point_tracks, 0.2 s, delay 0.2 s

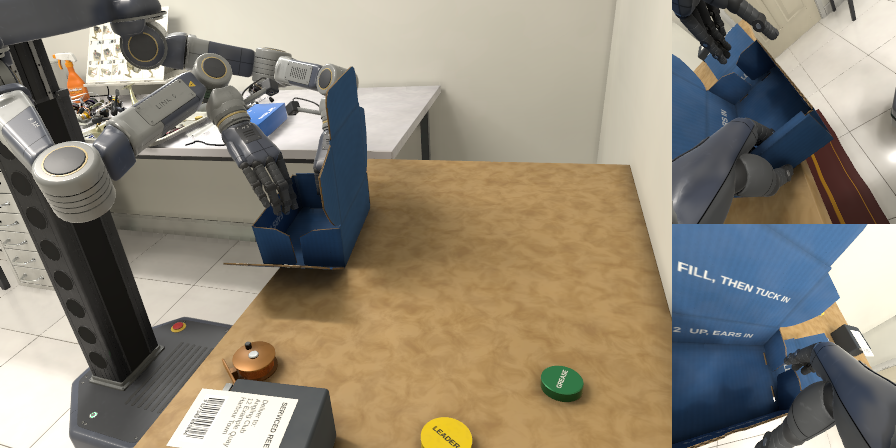R -113 -50 937, 15 88 44, 60 28 -75, 96, tips 15 -11 123, 21 105 125, 4 105 126, -12 105 122, -28 104 102. L -6 -61 1110, 17 83 53, 27 -55 79, 4, tips 16 -49 122, 21 -68 125, 4 -69 123, -12 -68 121, -28 -71 109. Base. Camera 1246, -12 -88 -46
0: (257.9, 131.3, 0.884)
1: (257.0, 187.9, 0.981)
2: (289.6, 203.1, 0.893)
3: (0.015, -0.011, 0.123)
4: (0.021, 0.105, 0.125)
5: (0.004, 0.105, 0.126)
6: (-0.012, 0.105, 0.122)
7: (-0.028, 0.104, 0.102)
10: (321.9, 143.3, 1.047)
11: (333.8, 191.7, 1.120)
12: (330.7, 197.6, 1.100)
13: (0.016, -0.049, 0.122)
14: (0.021, -0.068, 0.125)
15: (0.004, -0.069, 0.123)
16: (-0.012, -0.068, 0.121)
17: (-0.028, -0.071, 0.109)
base: (0.000, 0.000, 0.000)

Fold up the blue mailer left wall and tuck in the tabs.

0: (251.5, 117.3, 0.929)
1: (252.6, 175.4, 1.012)
2: (282.1, 181.6, 0.957)
3: (0.015, 0.008, 0.124)
4: (0.021, 0.086, 0.125)
5: (0.004, 0.086, 0.125)
6: (-0.012, 0.090, 0.122)
7: (-0.027, 0.089, 0.109)
10: (321.9, 143.3, 1.047)
11: (333.6, 192.2, 1.118)
12: (331.0, 197.1, 1.102)
13: (0.017, -0.064, 0.116)
14: (0.021, -0.054, 0.121)
15: (0.004, -0.065, 0.122)
16: (-0.012, -0.064, 0.120)
17: (-0.028, -0.069, 0.109)
